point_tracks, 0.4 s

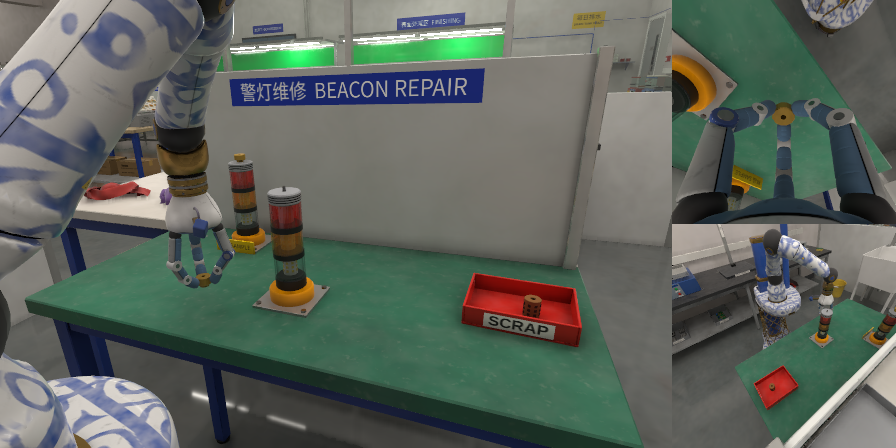R -230 90 704, 4 94 33, -100 1 9, 21, tips 0 -19 146, 16 9 146, -16 9 146. Base. Camera 389, -3 -94 -33
0: (191.4, 208.5, 0.664)
1: (213.5, 274.8, 0.702)
2: (190.5, 274.7, 0.706)
3: (0.000, -0.019, 0.146)
4: (0.016, 0.009, 0.146)
5: (-0.016, 0.009, 0.146)
base: (0.000, 0.000, 0.000)

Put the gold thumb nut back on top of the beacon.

0: (196.3, 175.1, 0.641)
1: (214.7, 244.6, 0.684)
2: (198.6, 246.4, 0.678)
3: (0.000, -0.009, 0.141)
4: (0.003, 0.002, 0.139)
5: (-0.003, 0.001, 0.139)
